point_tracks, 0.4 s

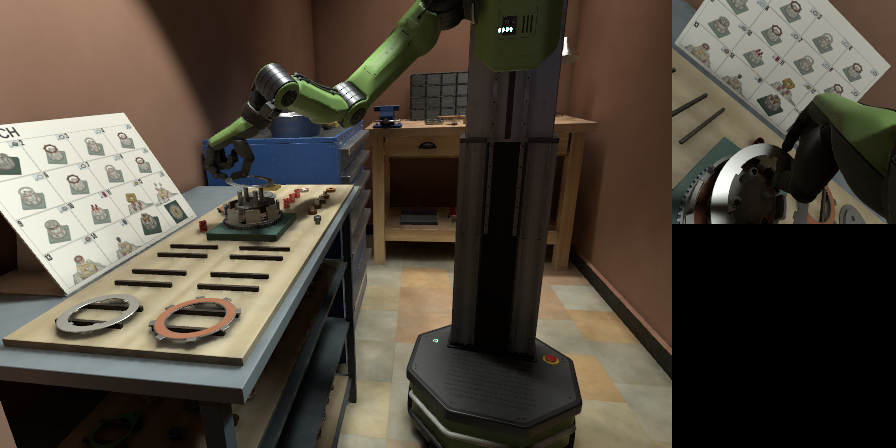R -227 -91 895, -3 93 36, -100 -6 6, 0, tips 17 34 106, 18 56 108, 7 43 70, -10 41 61. Base. Camera 1121, -5 -95 -31
0: (224.7, 122.8, 0.851)
1: (233.1, 180.5, 0.894)
2: (223.6, 180.0, 0.896)
3: (0.017, 0.034, 0.106)
4: (0.018, 0.056, 0.108)
5: (0.007, 0.043, 0.070)
6: (-0.010, 0.041, 0.061)
base: (0.000, 0.000, 0.000)

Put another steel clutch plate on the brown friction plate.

0: (224.8, 139.3, 0.862)
1: (233.6, 195.9, 0.902)
2: (224.3, 195.6, 0.903)
3: (0.018, 0.039, 0.104)
4: (0.019, 0.054, 0.107)
